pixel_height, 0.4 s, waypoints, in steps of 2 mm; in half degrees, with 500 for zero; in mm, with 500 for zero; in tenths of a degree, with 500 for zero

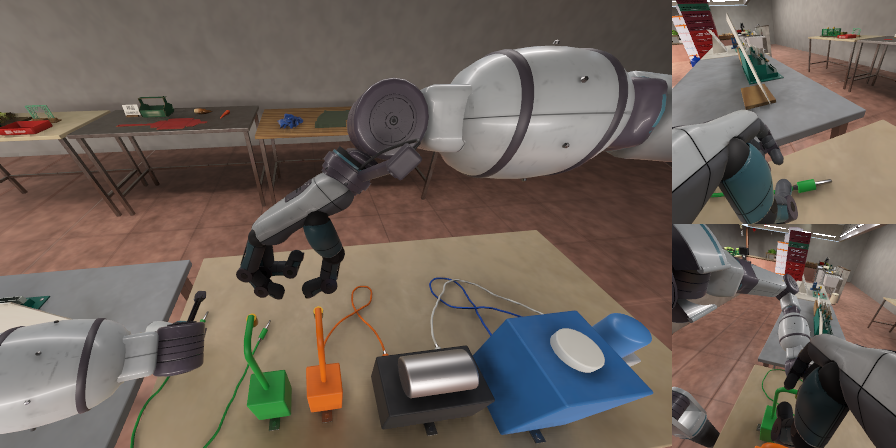R -57 292 188, 1 93 -38, -100 0 -3, 10, tips 24 37 134, 26 80 135, 9 55 93. L -416 670 314, 0 89 45, 100 0 1, 13, tips 24 -35 133, 26 -82 135, 9 -54 93. Base. Camera 1548, 0 65 76, 100 0 0

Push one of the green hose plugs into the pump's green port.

R294294628500500500499t500499500i500501500m500500500 L187332436500499501501t500500500i499500500m500500499 B500500500
